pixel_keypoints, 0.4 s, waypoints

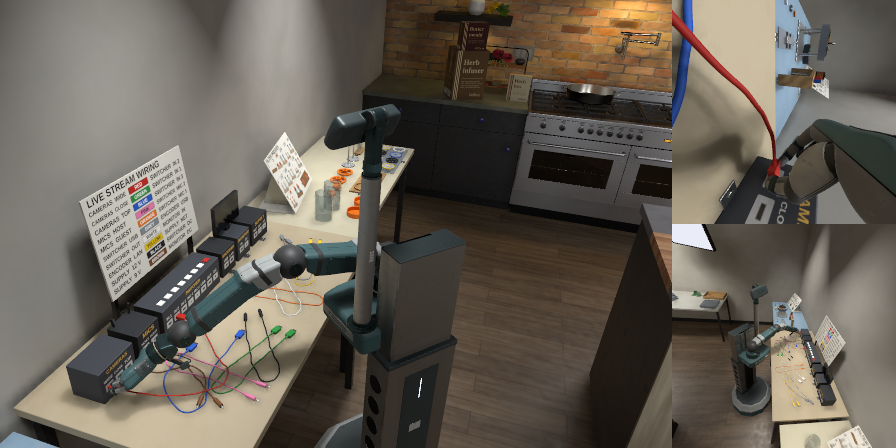R -612 449 1519, -77 41 50, -33 41 -85, 9, tips 18 31 124, 16 65 125, 7 45 62. Base. Camera 2043, 3 -88 -48

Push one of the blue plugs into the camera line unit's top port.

R308716494287727496278740491t499496500i499502500m500499505 B500500501
